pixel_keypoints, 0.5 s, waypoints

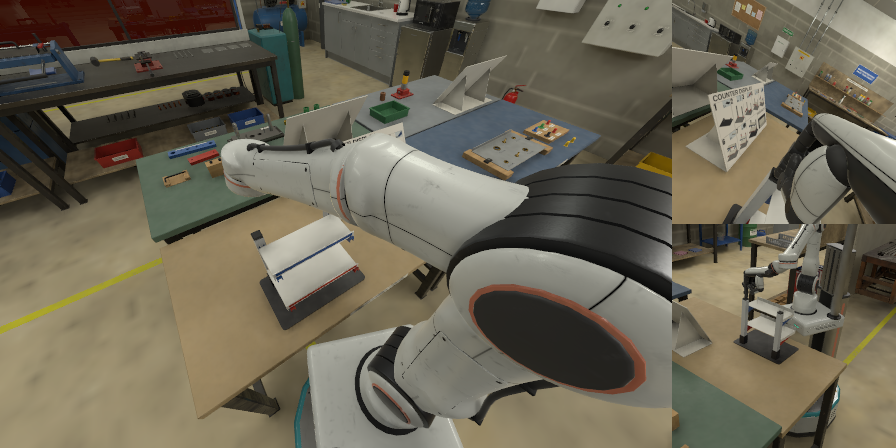R -27 -73 672, 10 45 89, 81 -56 19, 0, tips 30 63 114, 24 68 177, 9 62 105, -14 57 94, -31 55 85. Base. Head -11 49. Camera 756, 0 -65 -76

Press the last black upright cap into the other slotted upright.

R483423508487466507492460507t500500500i500499500m500500500r500500500l500500500 B500500500
